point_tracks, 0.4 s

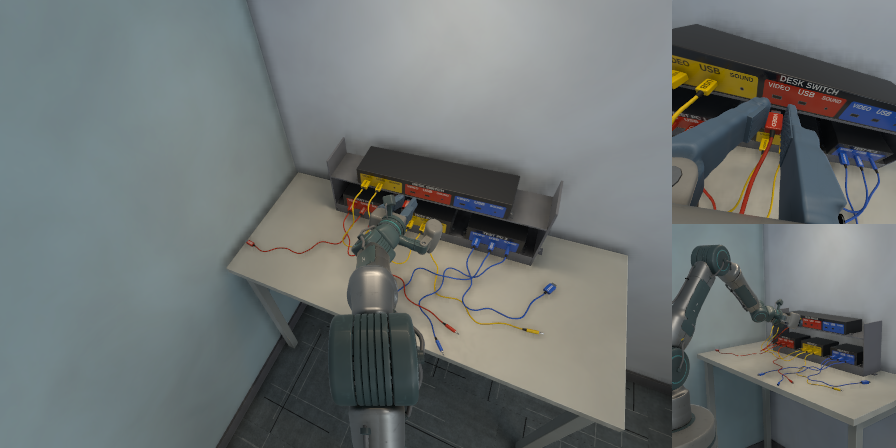R 204 -56 984, 49 -47 73, 87 32 -37, 19. Base. Camera 945, -13 -63 -77
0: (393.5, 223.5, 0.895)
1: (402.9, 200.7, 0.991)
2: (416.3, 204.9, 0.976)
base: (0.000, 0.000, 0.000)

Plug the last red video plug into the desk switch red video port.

0: (396.0, 218.9, 0.904)
1: (407.6, 196.8, 0.996)
2: (414.5, 198.8, 0.988)
